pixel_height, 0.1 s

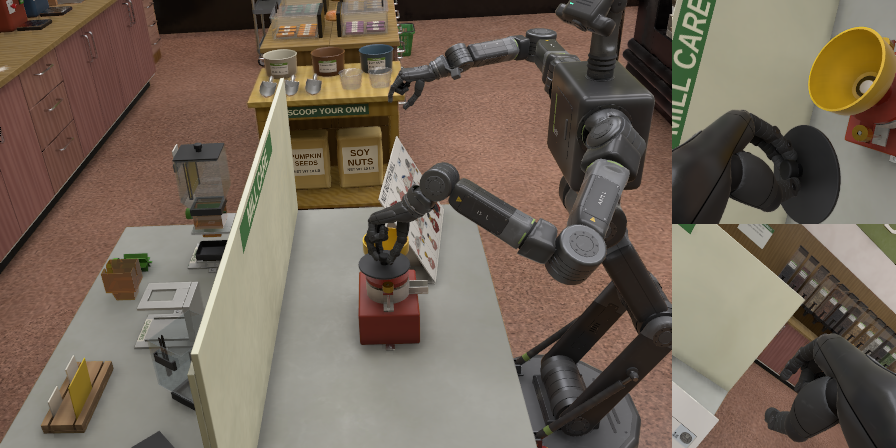R 143 772 2053, -50 87 -3, -86 -50 -4, 22, tips 15 21 124, 15 73 125, 7 43 74, -10 40 66, -22 39 60. L 51 846 1303, -24 93 -29, 79 1 -62, 15, tips 15 -29 125, 25 -60 126, 6 -58 125, -10 -43 56, -22 -42 51. Base. Camera 1133, -3 50 86, 100 7 0

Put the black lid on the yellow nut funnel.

R398101362500500500501t500500500m500500500r500500499l500500500 L383237300501507499485t503478493i497514495m500507497r500500500l500500500
